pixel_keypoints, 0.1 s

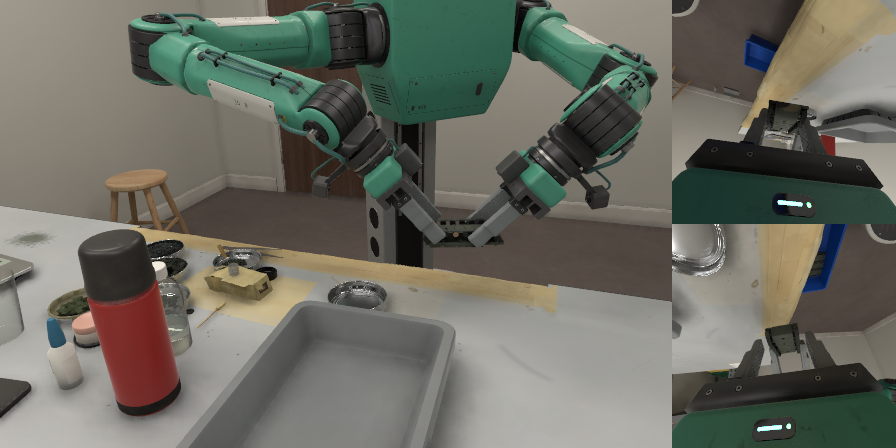R 138 -1 708, 68 70 22, 11 -40 91, 62. L 200 8 705, -65 67 36, -11 39 -91, 45. Camera 1122, -6 -92 -38

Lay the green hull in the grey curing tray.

R539413504596521504593487503 L706418500642520504635495496
